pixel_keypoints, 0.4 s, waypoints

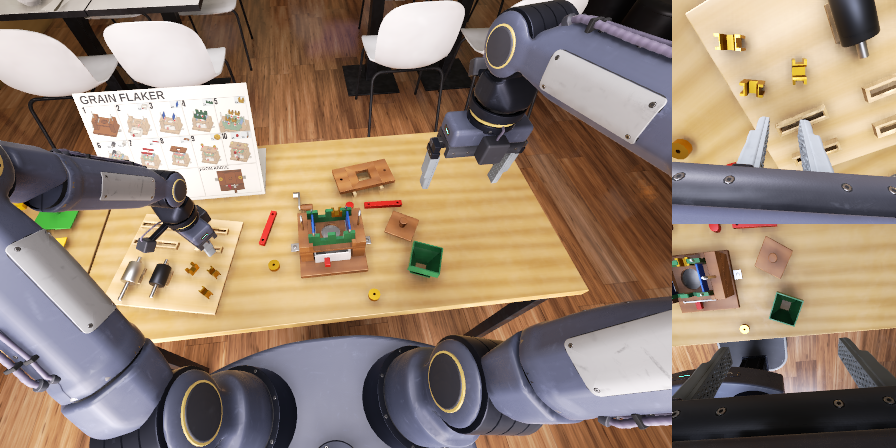R 211 -79 527, 0 54 84, 99 -9 6, 110. L -319 55 755, 1 54 84, -81 -49 32, 29. Base. Camera 734, 0 -54 -84

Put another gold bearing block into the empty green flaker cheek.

R652342500 L327520490343550489358563493 B500500500
